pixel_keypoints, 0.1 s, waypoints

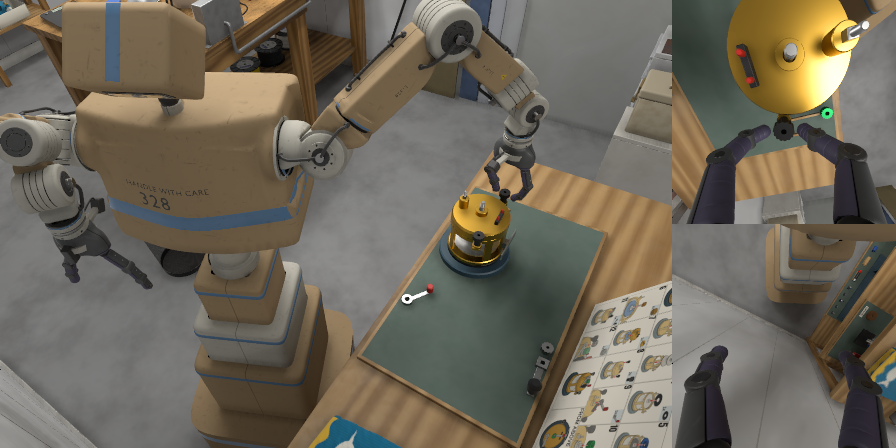R -422 104 921, 8 67 74, 98 6 -16, 126, tips 0 -74 146, 0 74 147. L 395 -77 1152, 8 67 73, -69 -49 53, 30, tips 0 24 146, 0 -23 147. Base. Camera 999, -8 -67 -74

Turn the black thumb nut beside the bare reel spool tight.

R245520500239577500310587500 L677389500658447494677451507t500495500i500506500
